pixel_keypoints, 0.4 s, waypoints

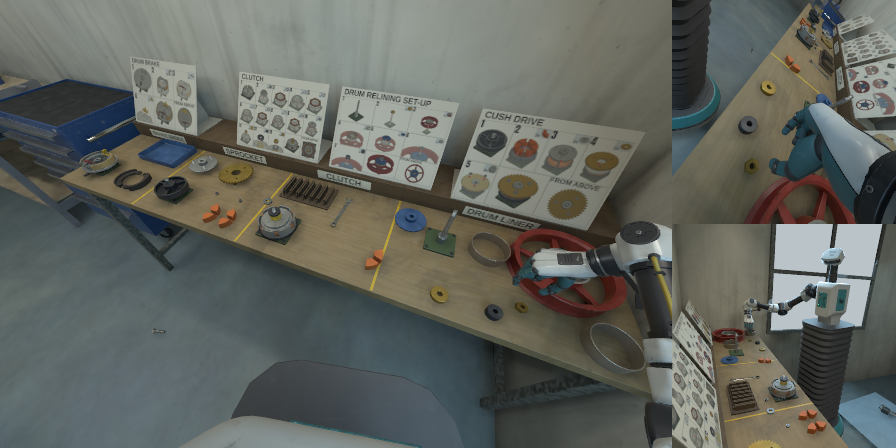R 498 161 618, 0 66 76, -90 -32 28, 28, tips 15 17 124, 15 76 125, 7 44 74, -10 40 66, -21 39 60. Base. Camera 678, -1 -66 -75

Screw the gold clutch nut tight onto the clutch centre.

R724554500700596502682587498t500501500i500500500m500500500r500500500l500500499 B499483483
